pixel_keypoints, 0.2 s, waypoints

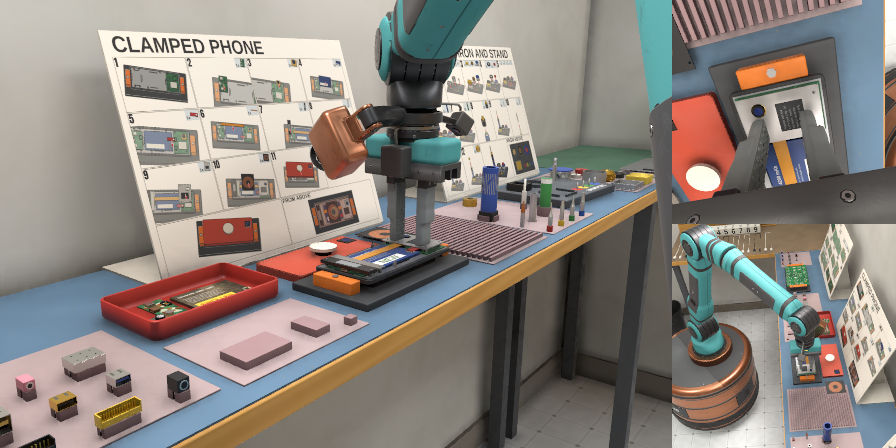R 93 11 799, 0 97 24, 76 16 -63, 28. Camera 248, -1 -97 -24

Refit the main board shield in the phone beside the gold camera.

R571354511554492510585500510
